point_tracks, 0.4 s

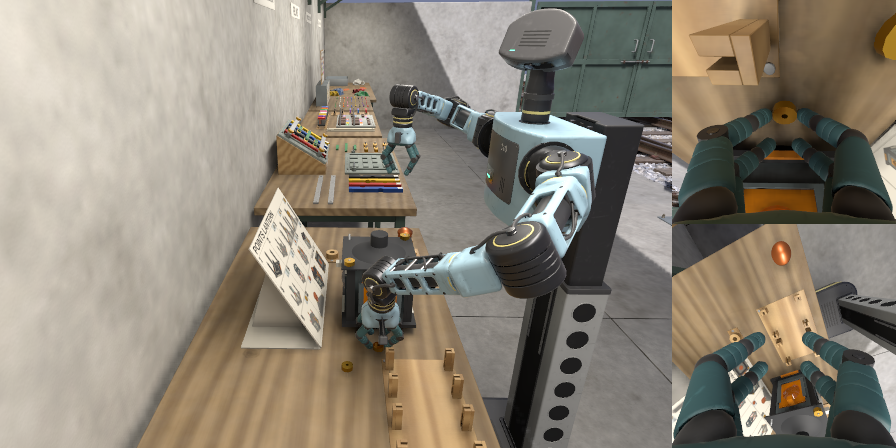R 201 -174 1388, 0 92 39, 92 16 -37, 38, tips 19 -27 131, 19 27 131, -19 27 131, -19 -27 131. L 101 270 1048, 2 73 68, -100 0 3, 25, tips 19 21 130, 19 -20 129, -19 -17 129, -19 17 129. Base. Camera 676, 0 -92 -39
0: (401.1, 129.7, 1.341)
1: (390.0, 166.9, 1.398)
2: (407.7, 168.9, 1.377)
3: (0.019, -0.027, 0.131)
4: (0.019, 0.027, 0.131)
5: (-0.019, 0.027, 0.131)
6: (-0.019, -0.027, 0.131)
10: (379.9, 306.0, 0.967)
11: (367.9, 336.5, 1.049)
12: (386.7, 336.6, 1.048)
13: (0.019, 0.021, 0.130)
14: (0.019, -0.020, 0.129)
15: (-0.019, -0.017, 0.129)
16: (-0.019, 0.017, 0.129)
base: (0.000, 0.000, 0.000)

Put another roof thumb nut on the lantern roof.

0: (400.7, 129.7, 1.340)
1: (389.6, 166.8, 1.398)
2: (407.4, 168.9, 1.377)
4: (0.019, 0.027, 0.132)
6: (-0.019, -0.026, 0.131)
10: (379.6, 306.7, 0.967)
11: (365.6, 337.0, 1.050)
12: (388.4, 337.3, 1.048)
13: (0.019, 0.025, 0.131)
14: (0.019, -0.025, 0.132)
15: (-0.019, -0.024, 0.131)
16: (-0.019, 0.024, 0.131)
